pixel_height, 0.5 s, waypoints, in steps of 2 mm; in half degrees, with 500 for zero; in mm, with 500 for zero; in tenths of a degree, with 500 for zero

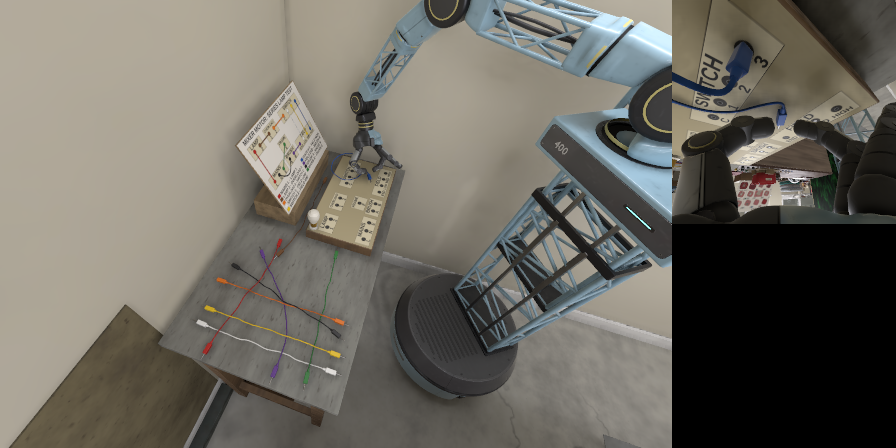R 193 862 952, 18 89 -41, 96 -7 28, 23, tips 0 -24 158, 30 124 157, 0 22 160, -30 122 159. Base. Camera 1732, 5 79 61, 100 -6 0

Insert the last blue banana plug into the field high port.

R368175424500501500501t500500500i500500501m500500500r500504496 B500500500
